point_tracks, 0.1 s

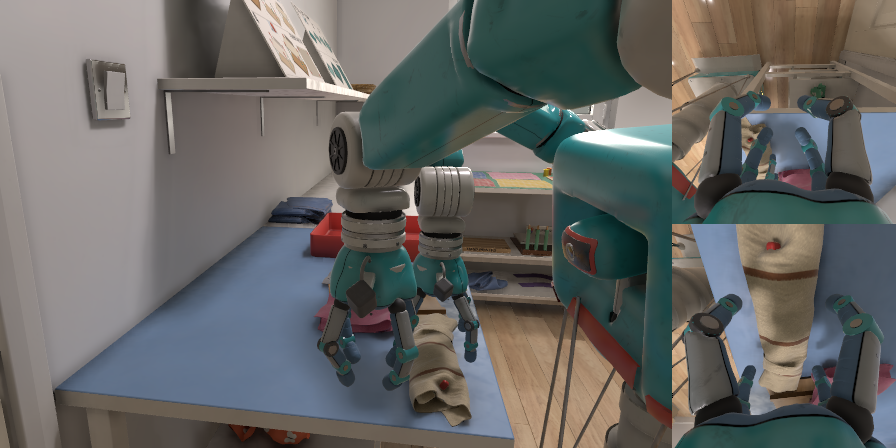R 144 164 683, 0 97 24, -59 -19 78, 111, tips 0 -62 123, 62 0 123, 0 62 123, -63 0 123. L 35 141 469, 0 97 24, -82 14 -56, 43, tips 0 29 123, 28 0 123, 0 -28 123, -28 0 123. Base. Camera 371, 0 -97 -24
0: (438.5, 256.7, 0.654)
1: (470.7, 353.6, 0.631)
2: (402.2, 319.2, 0.734)
3: (0.000, -0.062, 0.123)
4: (0.062, 0.000, 0.123)
5: (0.000, 0.062, 0.123)
6: (-0.063, 0.000, 0.123)
10: (372.0, 248.8, 0.441)
11: (344.6, 373.4, 0.452)
12: (393.8, 354.2, 0.487)
13: (0.000, 0.029, 0.123)
14: (0.028, 0.000, 0.123)
15: (0.000, -0.028, 0.123)
16: (-0.028, 0.000, 0.123)
base: (0.000, 0.000, 0.000)

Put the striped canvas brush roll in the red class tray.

0: (438.1, 262.9, 0.657)
1: (470.5, 359.6, 0.634)
2: (401.7, 324.6, 0.737)
5: (0.000, 0.063, 0.123)
6: (-0.062, 0.000, 0.123)
10: (371.9, 248.9, 0.441)
11: (344.2, 373.6, 0.451)
12: (394.0, 354.1, 0.487)
15: (0.000, -0.029, 0.123)
